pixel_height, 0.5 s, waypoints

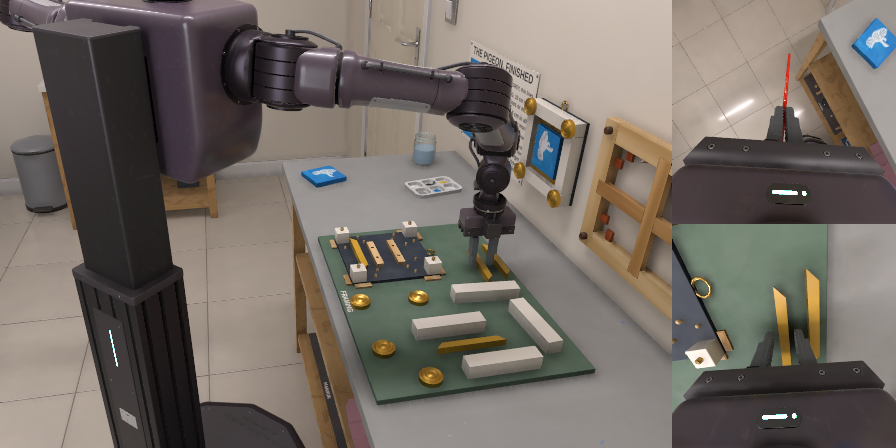R 331 690 1124, 0 100 0, 99 0 13, 30. L -366 528 1539, 16 91 39, 92 0 -39, 3. Base. Camera 725, 0 47 88, 100 -1 0

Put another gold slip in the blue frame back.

R480261026500500500470 L199125197500500500497
